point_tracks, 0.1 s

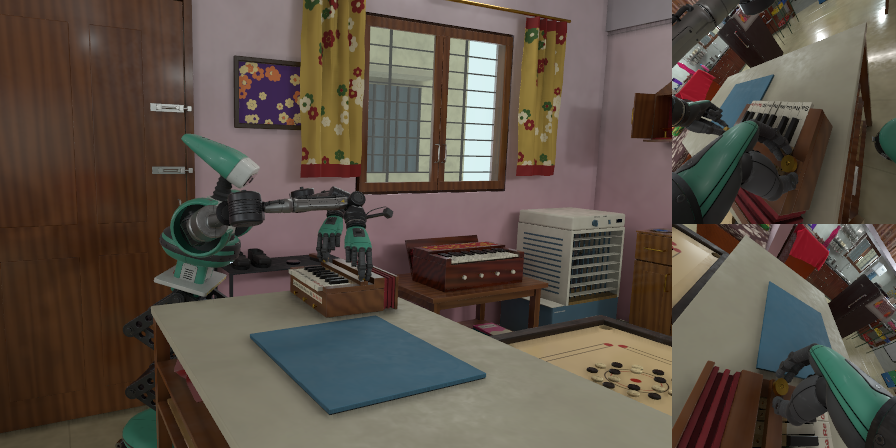R 77 145 1548, -2 99 13, 11 14 -98, 27, tips 12 27 124, 25 69 126, 6 70 125, -10 42 57, -22 41 52. L -35 109 1791, -1 99 14, 27 -13 95, 27, tips 16 -25 125, 24 -68 126, 5 -67 125, -10 -43 57, -22 -41 51. Base. Camera 466, 2 -99 -13
0: (363.1, 232.1, 1.532)
1: (360.6, 271.4, 1.571)
2: (363.1, 275.1, 1.524)
3: (0.012, 0.027, 0.124)
4: (0.025, 0.069, 0.126)
5: (0.006, 0.070, 0.125)
6: (-0.010, 0.042, 0.057)
7: (-0.022, 0.041, 0.052)
10: (325.0, 219.9, 1.774)
11: (326.7, 254.2, 1.813)
12: (322.5, 256.9, 1.768)
13: (0.016, -0.025, 0.125)
14: (0.024, -0.068, 0.126)
15: (0.005, -0.067, 0.125)
16: (-0.010, -0.043, 0.057)
17: (-0.022, -0.041, 0.051)
base: (0.000, 0.000, 0.000)

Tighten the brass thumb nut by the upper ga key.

0: (362.6, 232.5, 1.532)
1: (358.4, 272.2, 1.565)
2: (364.4, 275.0, 1.531)
3: (0.015, 0.031, 0.125)
4: (0.024, 0.062, 0.126)
5: (0.006, 0.065, 0.125)
6: (-0.010, 0.041, 0.066)
7: (-0.021, 0.039, 0.059)
10: (324.9, 220.1, 1.774)
11: (324.4, 254.7, 1.808)
12: (324.7, 256.7, 1.772)
13: (0.015, -0.032, 0.124)
14: (0.023, -0.061, 0.126)
15: (0.006, -0.063, 0.126)
16: (-0.010, -0.040, 0.066)
17: (-0.021, -0.039, 0.060)
